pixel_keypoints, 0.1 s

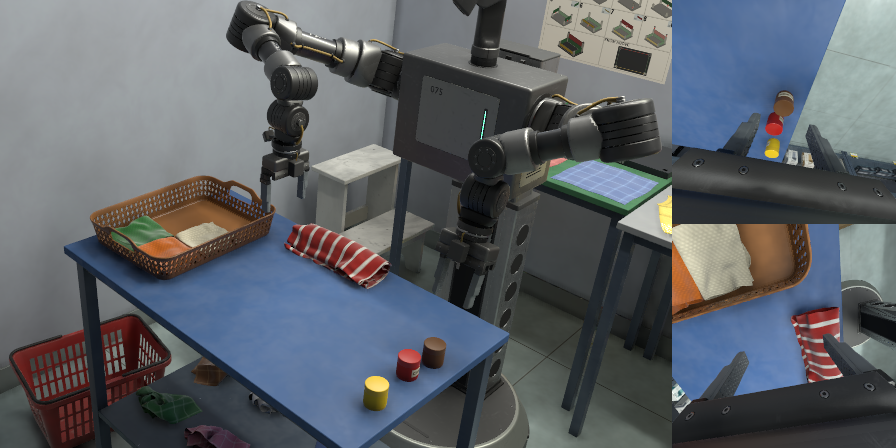R -124 -58 1805, -7 88 47, 68 -30 67, 104. L 231 138 1492, -24 93 28, 72 37 -58, 64. Base. Camera 947, 7 -88 -47

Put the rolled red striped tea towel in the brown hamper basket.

R468398498446478498484456498 L633519500 B500500500
